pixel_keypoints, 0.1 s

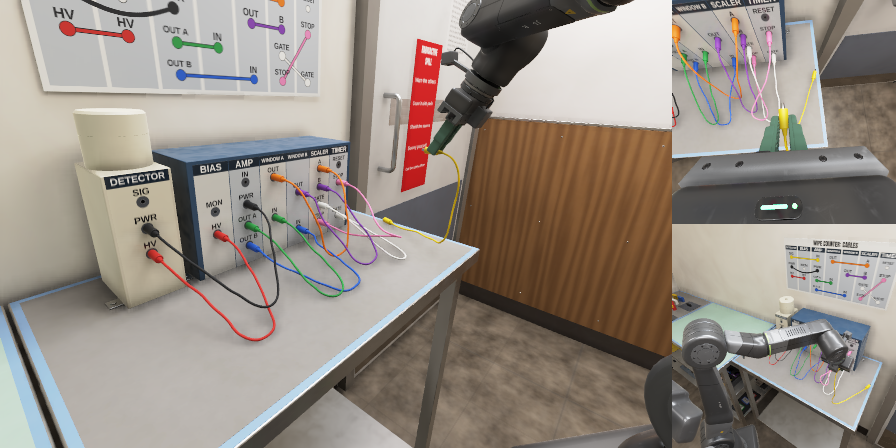R 208 -158 707, -40 68 62, 67 -24 70, 12. Base. Camera 345, 3 -93 -36

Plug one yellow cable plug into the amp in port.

R643292416600380430605379420 B500500500
